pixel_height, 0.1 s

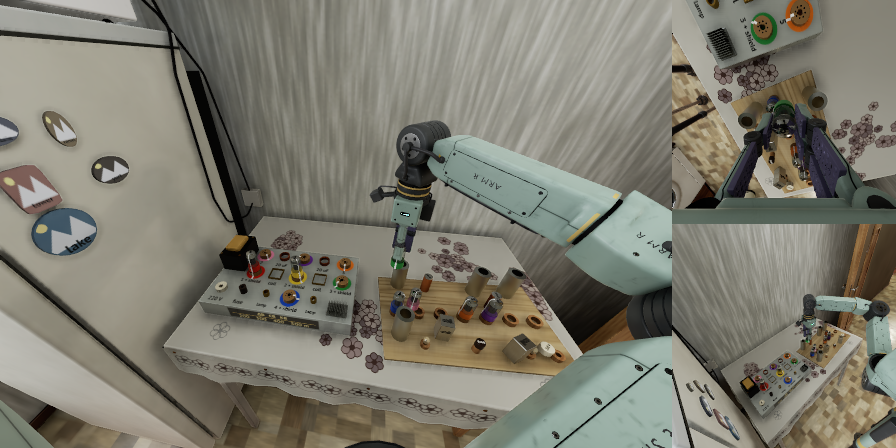R 154 357 404, 0 100 0, 46 0 89, 27. Base. Head 24 35. Camera 567, 0 58 82, 100 0 0

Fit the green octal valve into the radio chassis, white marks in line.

R377246204500512500490 B500500500
